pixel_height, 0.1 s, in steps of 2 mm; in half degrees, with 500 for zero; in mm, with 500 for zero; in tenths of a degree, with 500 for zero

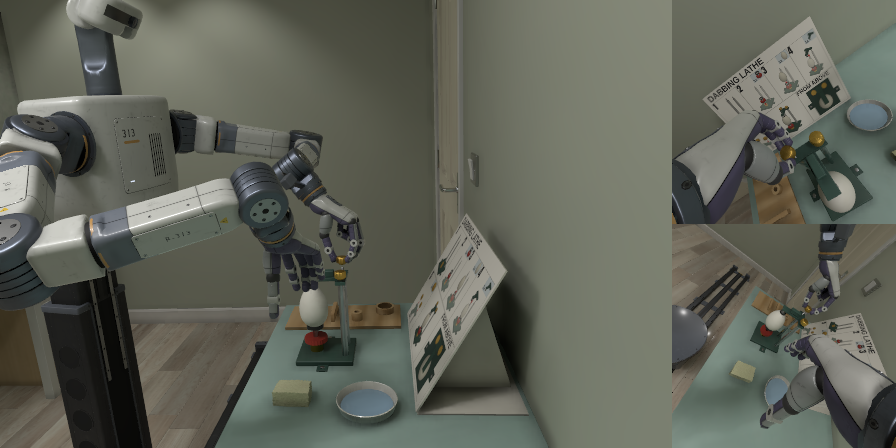R -102 309 772, 0 100 0, 27 0 96, 96, tips 15 -12 123, 21 106 124, 4 106 125, -13 107 122, -28 104 102. L -9 321 1023, -2 99 -13, -98 0 20, 17, tips 15 -31 124, 24 -63 125, 7 -64 125, -10 -43 56, -22 -41 51. Base. Camera 1340, -2 24 97, 100 6 0

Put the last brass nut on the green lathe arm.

R287296516t500500500r500500500 L340256509500500500486t501489497i499507498m499505497r500501500l501500501 B500500500
